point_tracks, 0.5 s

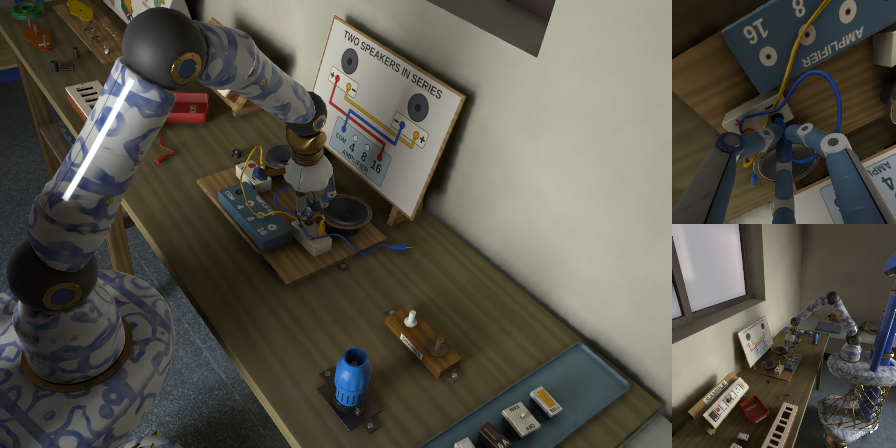R -52 -35 1205, 0 60 80, 35 -75 56, 6, tips 0 -11 147, 9 5 146, -10 6 147. Base. Camera 850, 8 -75 -65
0: (307.0, 165.2, 1.109)
1: (306.8, 210.3, 1.198)
2: (311.6, 200.9, 1.212)
3: (0.000, -0.011, 0.147)
4: (0.009, 0.005, 0.146)
5: (-0.010, 0.006, 0.147)
base: (0.000, 0.000, 0.000)

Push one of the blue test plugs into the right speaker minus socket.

0: (306.9, 170.1, 1.116)
1: (307.2, 213.8, 1.206)
2: (311.0, 206.5, 1.218)
3: (0.000, -0.005, 0.144)
4: (0.003, 0.002, 0.143)
5: (-0.003, 0.002, 0.143)
